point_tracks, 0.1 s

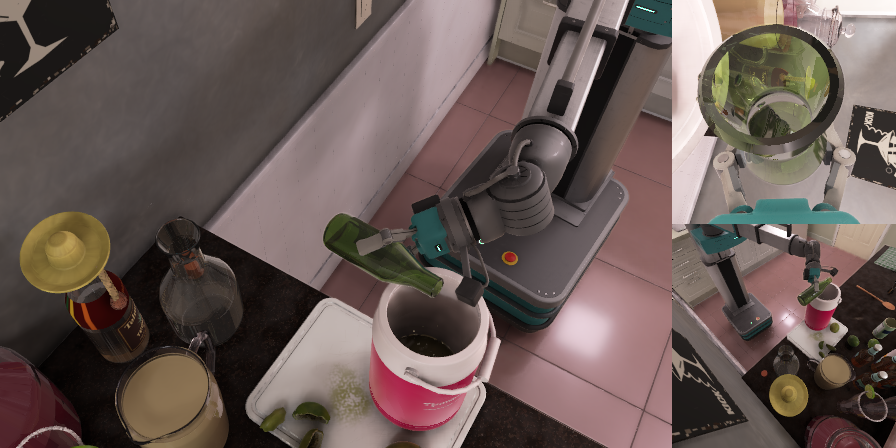R 44 42 796, -91 37 18, -33 -42 -85, 52. Camera 980, -1 -58 -82
0: (460.6, 221.2, 0.775)
1: (377.7, 266.8, 0.826)
2: (361.3, 245.2, 0.765)

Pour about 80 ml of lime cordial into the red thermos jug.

0: (458.1, 218.2, 0.778)
1: (376.9, 268.2, 0.821)
2: (360.4, 243.9, 0.774)
